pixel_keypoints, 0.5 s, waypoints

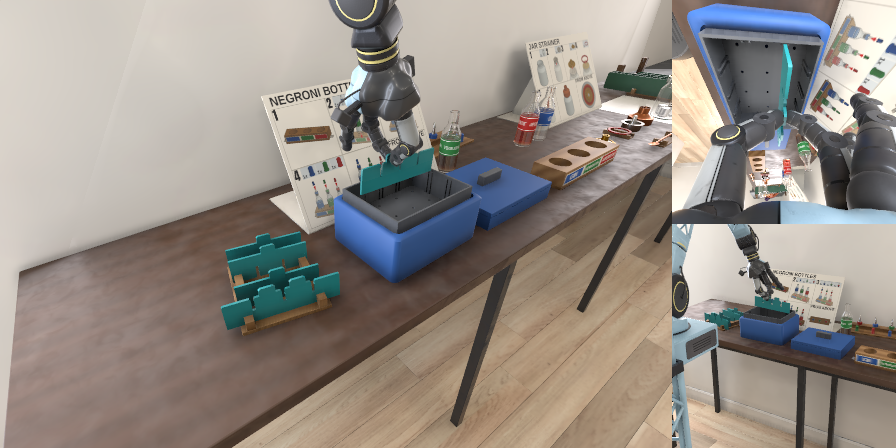R 102 -130 644, 22 60 77, -63 -51 59, 0, tips 0 -11 175, 30 95 177, 0 9 177, -30 102 174. Camera 452, -3 -82 -56

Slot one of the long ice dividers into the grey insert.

R544325514557408515549402514t500524487i500500499m500461475r500507495
